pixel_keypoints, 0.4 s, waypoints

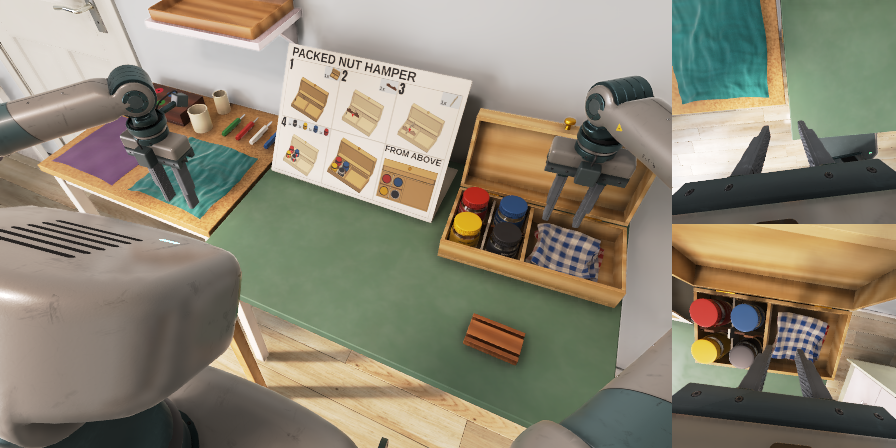R 446 -16 862, 6 66 75, 91 27 -31, 44. L -335 -57 943, 6 66 75, 91 27 -31, 52. Base. Camera 1569, -5 -66 -75

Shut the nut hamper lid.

R756295426715354457754365453 B500500500
